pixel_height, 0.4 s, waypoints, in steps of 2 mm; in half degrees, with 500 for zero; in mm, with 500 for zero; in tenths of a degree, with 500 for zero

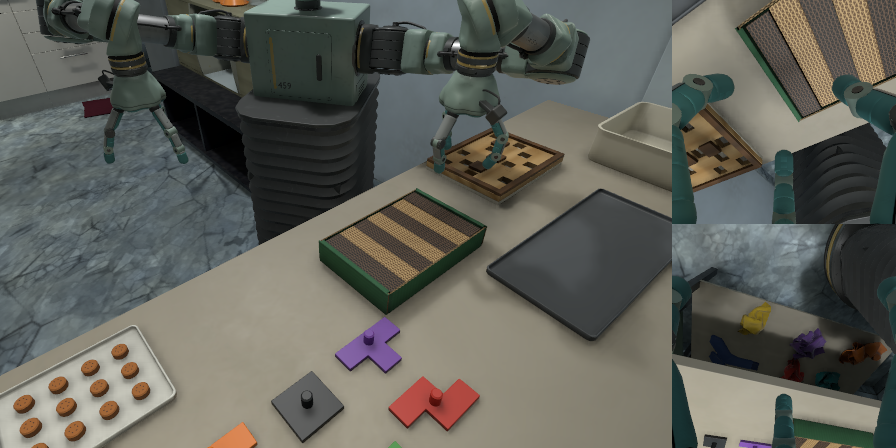R -369 392 760, 0 100 0, 87 0 49, 142, tips 0 -82 146, 71 41 146, -71 41 147. L 215 363 662, 0 100 0, -77 0 -64, 85, tips 0 50 147, 44 -25 147, -44 -25 147. Base. Camera 1364, 0 61 79, 100 1 0

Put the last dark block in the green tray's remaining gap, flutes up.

done
